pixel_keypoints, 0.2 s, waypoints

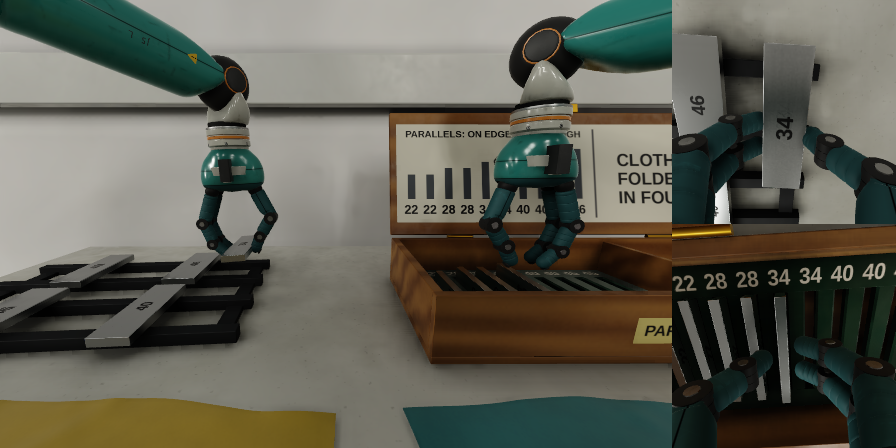R 243 39 358, 1 98 17, 100 -1 0, 18, tips 0 -18 145, 12 16 146, -12 17 146. L -150 33 443, 4 97 22, 100 -6 7, 27, tips 0 22 145, 12 -22 147, -12 -22 146. Base. Head 0 12. Camera 184, 0 -98 -21

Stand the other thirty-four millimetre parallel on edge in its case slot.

R700361461670511470704510470t500497500i500504500m500504500 L391393456420510458399515462t500468483i500526489m500525489 B500500500 E501500
